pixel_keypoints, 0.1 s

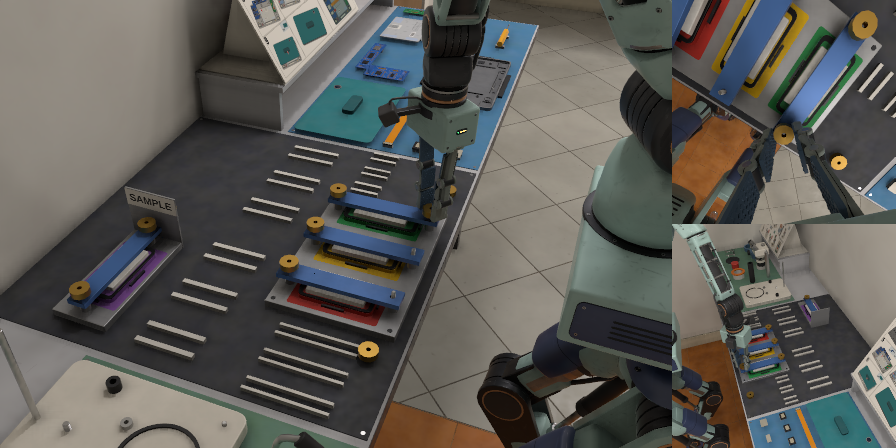R 152 -35 1063, 0 79 62, -47 -54 69, 26. Base. Camera 1477, 0 -79 -62

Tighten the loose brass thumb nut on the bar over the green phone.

R602368499596477501593455498 B500500500
